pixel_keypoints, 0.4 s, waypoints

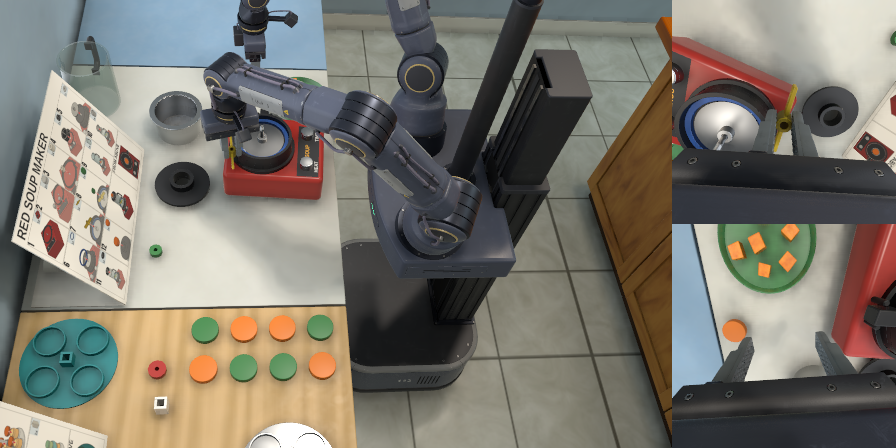R -198 -383 1613, -8 54 83, 15 83 -53, 71. L -226 -159 1445, -9 54 83, -94 23 -25, 17. Base. Camera 2168, 9 -54 -83

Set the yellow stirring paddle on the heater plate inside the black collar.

R417205500416244500419284500 L418282502415344503425341500 B501501500
